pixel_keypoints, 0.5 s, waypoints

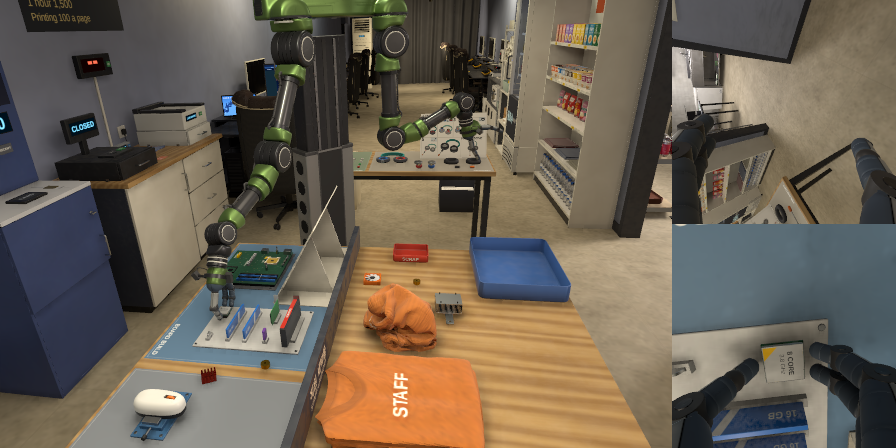R -347 262 1393, 5 90 44, 17 -44 88, 48, tips 0 -33 145, 12 32 147, -12 32 147. L 683 -360 2021, 80 48 36, -57 79 22, 126, tips 0 75 145, 12 -74 147, -12 -74 147. Base. Camera 1624, -5 -92 -39

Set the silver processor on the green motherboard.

R381576500384632505391617495t500507500i500490500m500490500 L631357500 B500500500
